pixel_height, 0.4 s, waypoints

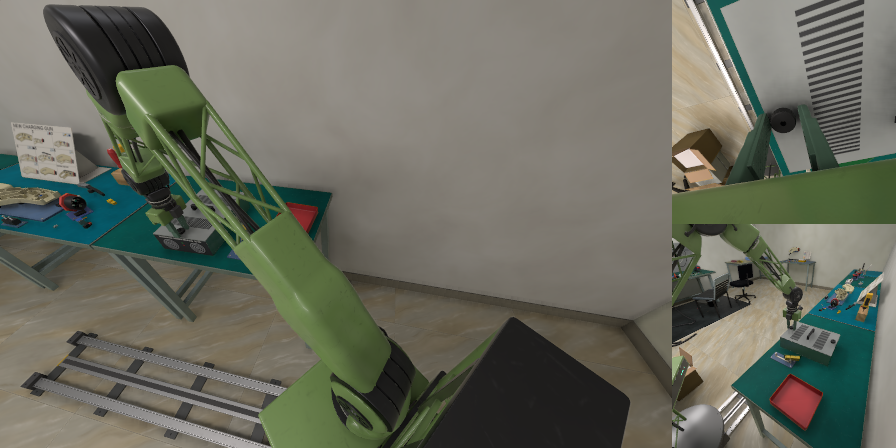R -587 604 614, 0 100 0, 21 0 98, 36. Camera 693, 0 67 74, 100 0 0

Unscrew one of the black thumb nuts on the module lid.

R181232090499500500479
